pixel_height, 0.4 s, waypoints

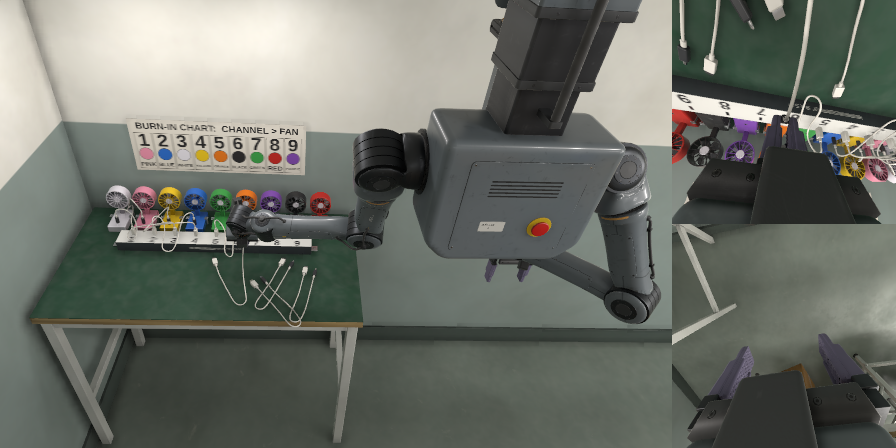R 588 1007 1022, 0 100 0, 100 0 7, 94. L -235 1034 1153, -10 86 50, -99 -5 -11, 11. Base. Camera 1133, 4 63 77, 100 -7 0

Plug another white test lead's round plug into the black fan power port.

R504275126 L256234107476544510489 B500500500
